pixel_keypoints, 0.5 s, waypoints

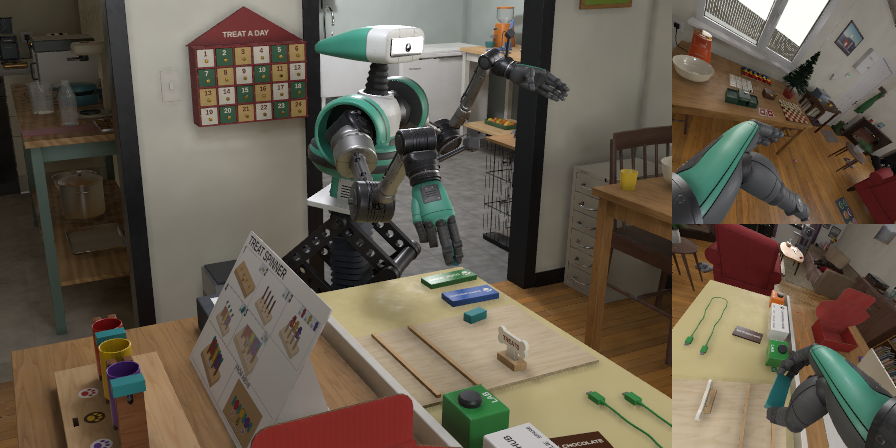R 216 53 1452, 24 89 38, 2 39 -92, 44, tips 15 12 125, 24 72 125, 6 71 125, -10 42 56, -22 42 51. L 630 -399 2287, 25 64 -72, -94 0 -33, 96, tips 15 12 123, 21 -106 124, 4 -106 125, -13 -107 122, -28 -104 102. Base. Camera 1592, -1 -95 -32

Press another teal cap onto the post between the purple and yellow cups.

R565415453580504443574518453t504548484i497476493m500476491r499500501l500500500 L693268500693296500727299500 B500500500
